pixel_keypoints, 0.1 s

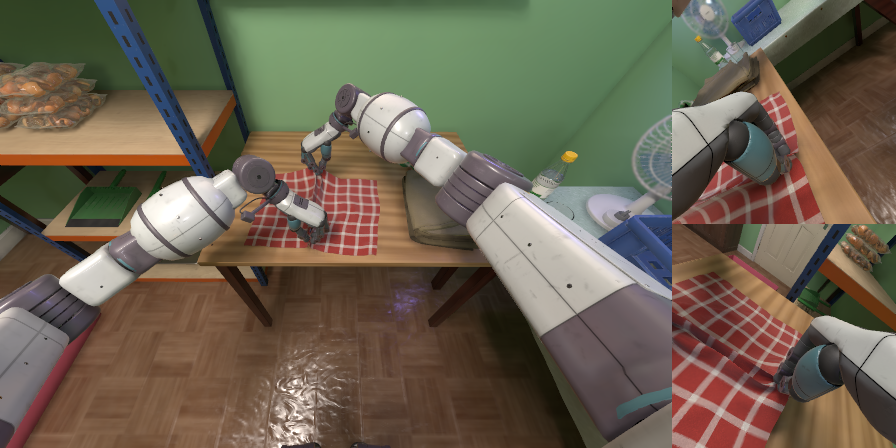R -63 -193 852, 1 62 78, -100 1 0, 0, tips 18 53 153, 30 61 154, 6 68 152. L -77 42 711, -1 62 79, -100 -4 1, 0, tips 20 -48 152, 25 -69 154, 5 -68 153. Base. Head 0 52. Camera 1384, 0 -62 -78

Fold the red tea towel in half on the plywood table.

R479372500t508534484i499476488m501493497 L469474479t506468486i504522490m501510495 B500500500
